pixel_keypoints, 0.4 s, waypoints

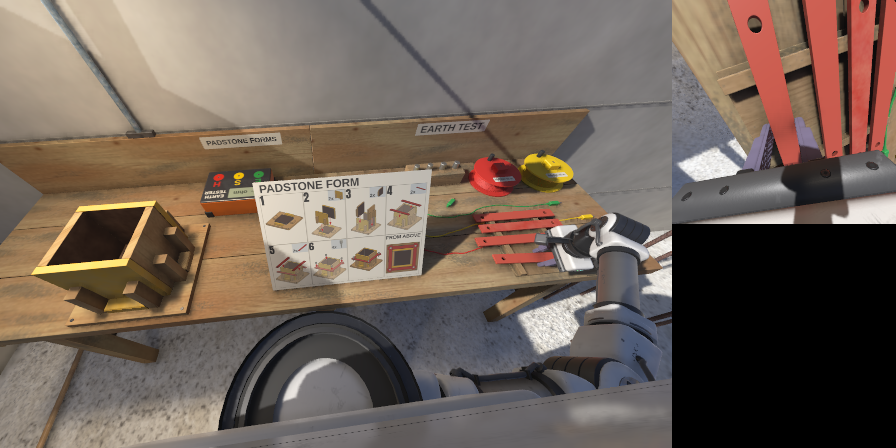R 597 96 704, 9 35 93, -4 -93 36, 30. Base. Camera 647, 0 -60 -80

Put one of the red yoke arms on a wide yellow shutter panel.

R758494368718526397715513383 B500500500
